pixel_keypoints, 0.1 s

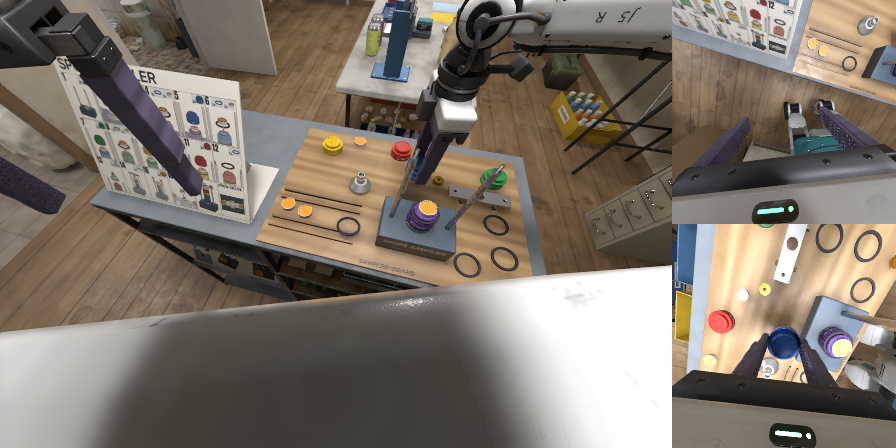R 183 -124 490, 0 49 87, -8 87 -49, 57. L -220 -35 227, 0 50 87, 99 -14 9, 128. Base. Head -6 60. Camera 487, 0 -50 -87

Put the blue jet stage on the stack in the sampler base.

R619321364589389395593428392 L121241498359433499205461499 B500500500
